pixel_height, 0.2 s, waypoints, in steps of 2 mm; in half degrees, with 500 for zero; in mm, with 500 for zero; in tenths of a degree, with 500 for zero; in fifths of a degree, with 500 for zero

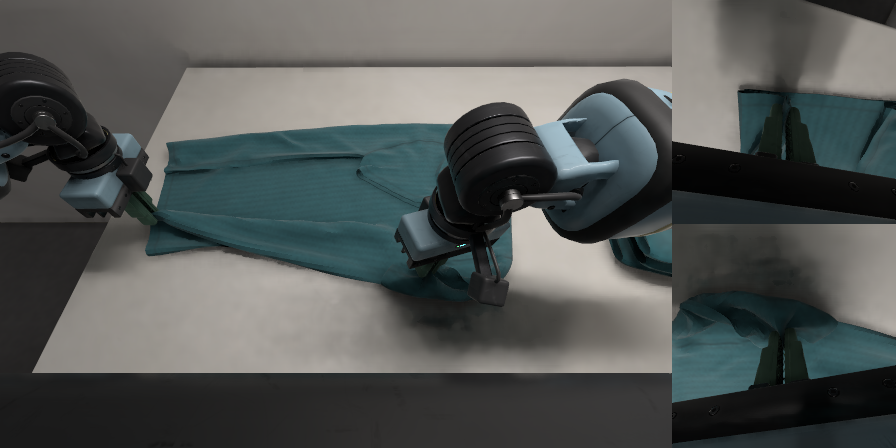R 131 381 173, -1 100 0, -96 -1 -29, 4. L -306 387 268, 0 100 0, -1 0 100, 6. Base. Head 0 57. Camera 1230, 0 84 54, 100 0 0

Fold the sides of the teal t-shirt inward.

R429261432500500500502 L143212427500500500500 B500500500
